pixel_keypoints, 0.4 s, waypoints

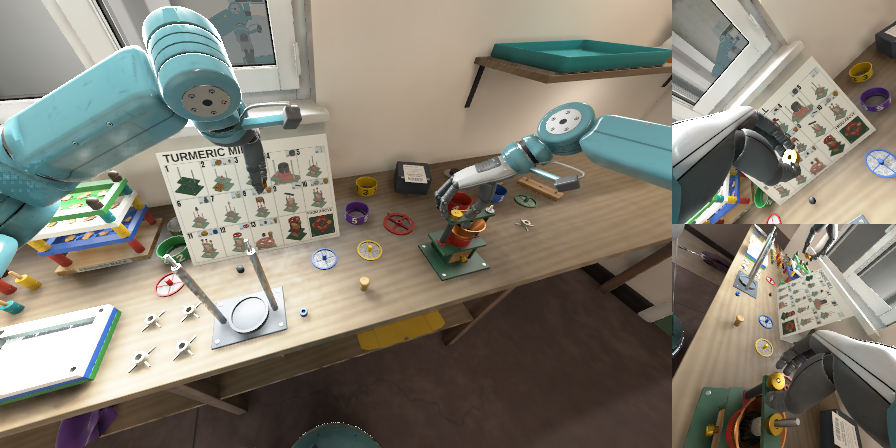R 282 -29 522, -1 71 71, -97 -19 18, 37, tips 15 21 124, 24 72 126, 6 73 125. L -146 -84 425, 0 70 71, 26 69 -68, 19, tips 15 -28 125, 24 -62 126, 6 -62 126. Base. Head 0 45. Camera 524, 0 -71 -71

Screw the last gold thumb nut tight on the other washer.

R643412500629482502609478499t500506500i500492500m500493500 L403334501423439513422428489t500493499i500503499m500504499 B500500500
